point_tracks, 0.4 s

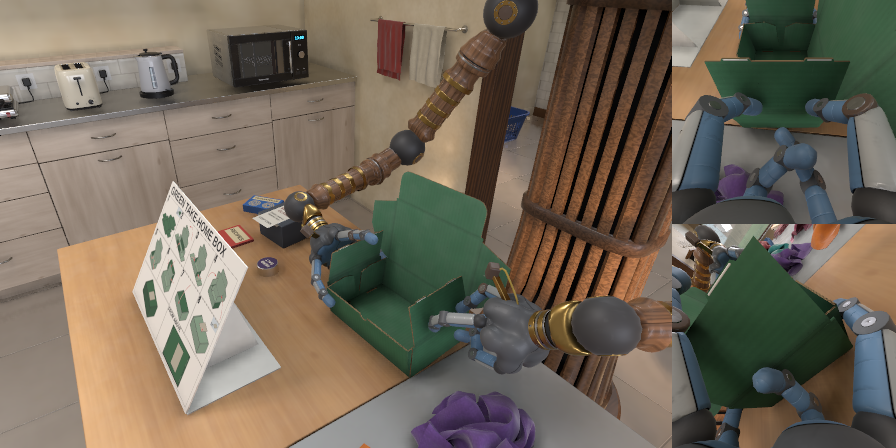R 61 141 1024, 56 66 -50, -19 69 70, 97, tips 0 -141 158, 95 -2 181, 0 -24 115, -99 -1 178. L 235 213 831, -46 27 85, 26 -87 42, 9, tips 0 54 179, 54 0 179, 0 26 114, 5 0 167. Base. Camera 1487, -1 -87 -50
0: (332.3, 247.7, 1.084)
1: (366.8, 267.7, 0.983)
2: (355.4, 297.2, 1.066)
3: (0.000, -0.141, 0.158)
4: (0.095, -0.002, 0.181)
5: (0.000, -0.024, 0.115)
6: (-0.099, -0.001, 0.178)
10: (509.0, 331.4, 0.729)
11: (459.6, 327.6, 0.837)
12: (457.4, 342.4, 0.825)
13: (0.000, 0.054, 0.179)
14: (0.054, 0.000, 0.179)
15: (0.000, 0.026, 0.114)
16: (0.005, 0.000, 0.167)
base: (0.000, 0.000, 0.000)

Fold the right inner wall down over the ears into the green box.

0: (332.4, 247.9, 1.084)
1: (367.1, 267.8, 0.983)
2: (355.4, 297.4, 1.066)
4: (0.086, -0.002, 0.182)
5: (0.000, -0.024, 0.116)
6: (-0.091, 0.001, 0.179)
10: (490.9, 333.3, 0.753)
11: (444.6, 330.1, 0.860)
12: (442.6, 342.8, 0.849)
13: (0.000, 0.051, 0.178)
14: (0.057, 0.000, 0.180)
16: (0.005, 0.000, 0.166)
